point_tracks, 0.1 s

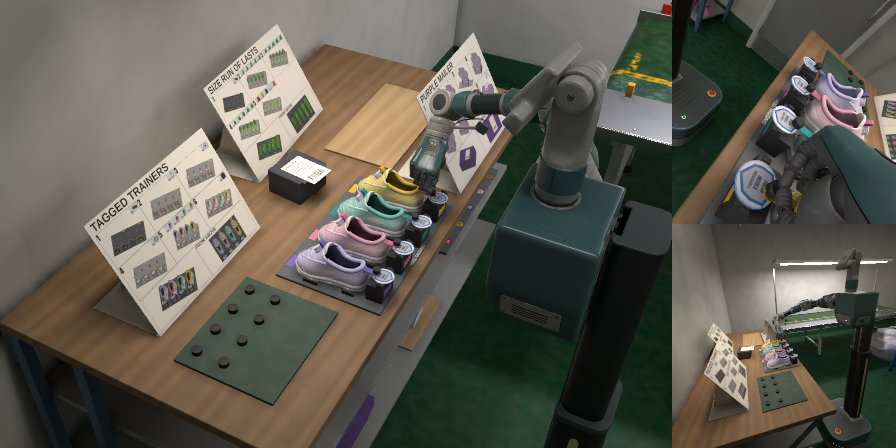R 244 -86 1978, 0 76 65, -47 57 -67, 0, tips 17 39 107, 19 52 108, 6 43 74, -10 40 66, -22 39 59. Base. Camera 2115, 0 -76 -65
0: (433.6, 151.5, 1.900)
1: (431.1, 187.5, 1.985)
2: (428.0, 191.7, 1.971)
3: (0.017, 0.039, 0.107)
4: (0.019, 0.052, 0.108)
5: (0.006, 0.043, 0.074)
6: (-0.010, 0.040, 0.066)
7: (-0.022, 0.039, 0.059)
base: (0.000, 0.000, 0.000)

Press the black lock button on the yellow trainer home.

0: (433.9, 153.6, 1.903)
1: (431.3, 189.4, 1.988)
2: (428.3, 193.6, 1.975)
3: (0.019, 0.044, 0.103)
4: (0.021, 0.046, 0.104)
5: (0.006, 0.043, 0.073)
6: (-0.010, 0.040, 0.064)
7: (-0.021, 0.039, 0.058)
